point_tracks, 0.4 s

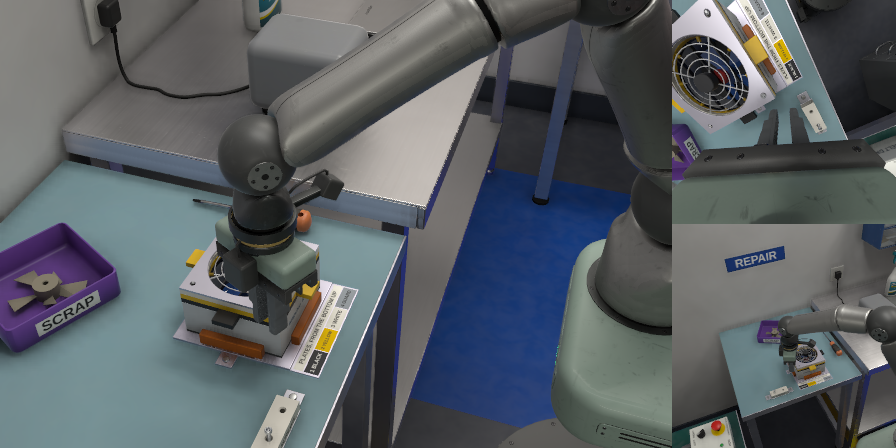R -74 104 928, 0 76 65, 71 46 -54, 16. Base. Camera 1586, 0 -76 -65
0: (263.1, 235.2, 0.850)
1: (258.6, 306.9, 0.938)
2: (279.9, 323.4, 0.918)
base: (0.000, 0.000, 0.000)

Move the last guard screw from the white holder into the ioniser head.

0: (261.9, 274.4, 0.835)
1: (254.4, 346.1, 0.919)
2: (282.0, 358.1, 0.906)
